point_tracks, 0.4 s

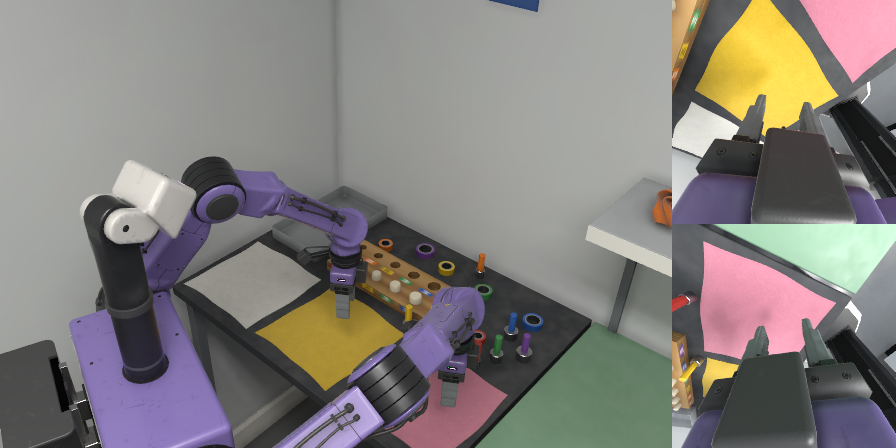R 222 323 1368, 2 82 57, -20 56 -80, 50. L 21 177 1544, 1 82 57, -19 56 -80, 50. Base. Camera 1159, -2 -82 -57
0: (453.4, 343.7, 1.299)
1: (449.6, 374.8, 1.396)
2: (447.3, 401.6, 1.340)
10: (344.5, 260.2, 1.475)
11: (341.6, 313.6, 1.516)
12: (347.4, 292.9, 1.572)
base: (0.000, 0.000, 0.000)

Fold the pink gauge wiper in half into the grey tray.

0: (461.0, 351.7, 1.319)
1: (461.7, 383.2, 1.412)
2: (449.2, 407.1, 1.363)
10: (369.3, 287.2, 1.459)
11: (361.3, 339.3, 1.503)
12: (375.6, 319.6, 1.553)
